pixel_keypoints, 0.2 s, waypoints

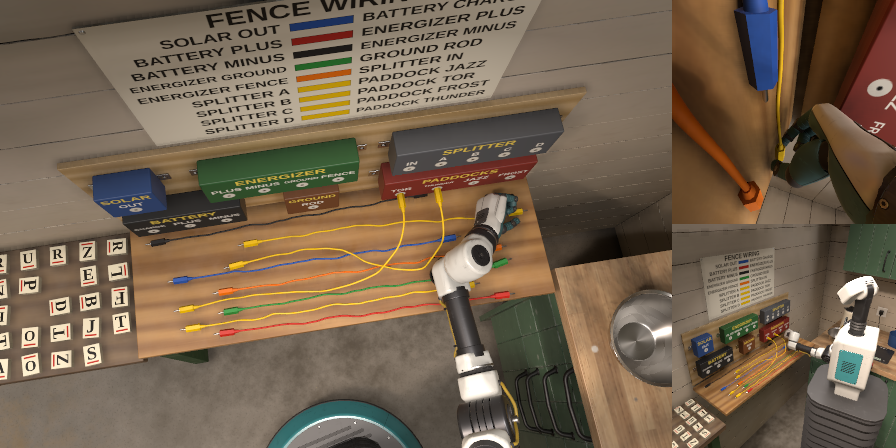R 390 -23 1338, 81 -1 59, -20 -95 26, 10, tips 14 29 124, 15 64 125, 6 44 74, -10 41 66, -22 39 60. Base. Camera 1293, 0 -27 -96

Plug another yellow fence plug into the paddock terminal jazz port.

R637484502674491503672476502t501505500i500495500m500500500r500500500l500500500 B500500500
